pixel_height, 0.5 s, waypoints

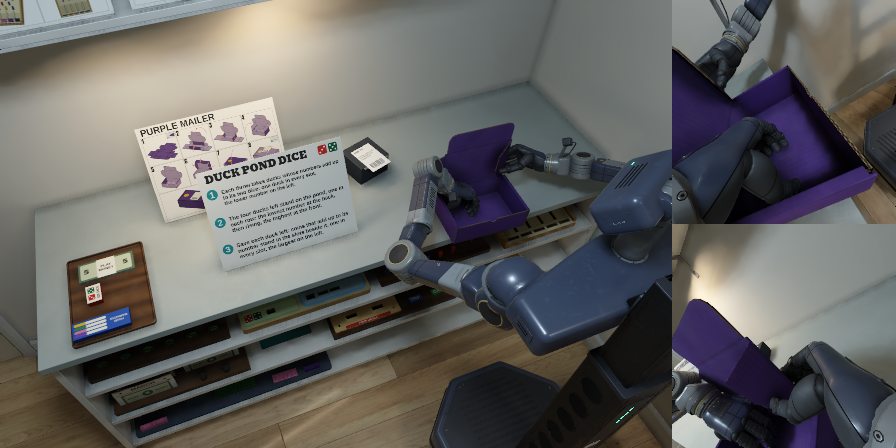R 489 1161 1187, -92 26 -29, -30 0 95, 19, tips 14 22 125, 21 55 126, 4 55 126, -12 58 122, -28 56 110. L 377 1271 1077, 8 99 -14, -94 3 -34, 50, tips 15 -14 124, 21 -80 125, 4 -79 125, -13 -80 121, -27 -81 110. Base. Camera 1290, -1 77 64, 100 1 0

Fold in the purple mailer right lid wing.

R496164128500500500481t504538487i498478489m501487493r500495498l501494499 L461217010498500500505t504501500i500500500m499493502r500500500l500500500
